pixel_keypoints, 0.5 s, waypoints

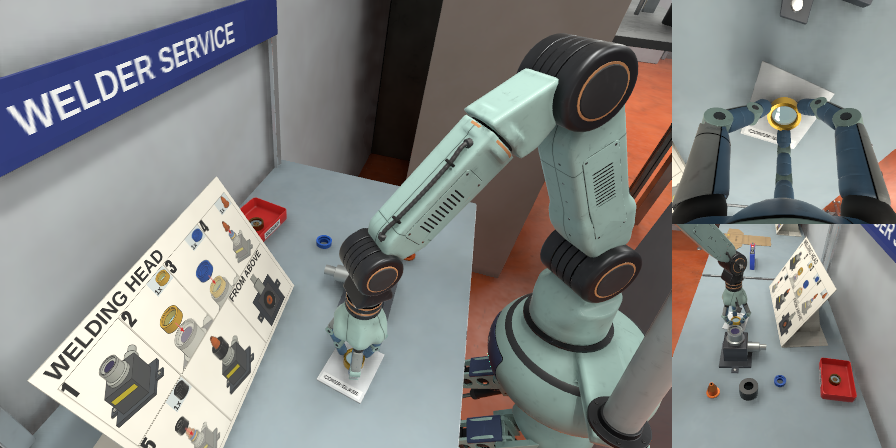R 34 248 715, -6 77 64, 82 40 -40, 36, tips 0 -25 147, 22 13 147, -23 13 146. Base. Camera 667, 6 -77 -64

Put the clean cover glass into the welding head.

R525627485509679483528697491t500508497i490494496m510494496 B500500500
